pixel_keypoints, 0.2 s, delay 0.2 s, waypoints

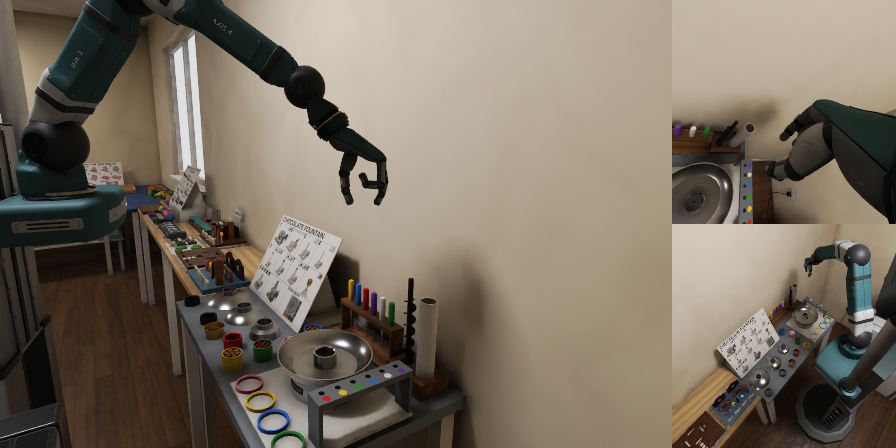R 56 -51 793, 0 98 22, 100 2 -8, 25, tips 15 19 124, 15 73 125, 6 44 74. Base. Camera 564, 0 -98 -22

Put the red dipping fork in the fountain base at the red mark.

R529417611520500605536500611t500509499i501493499m500500500 B500500500
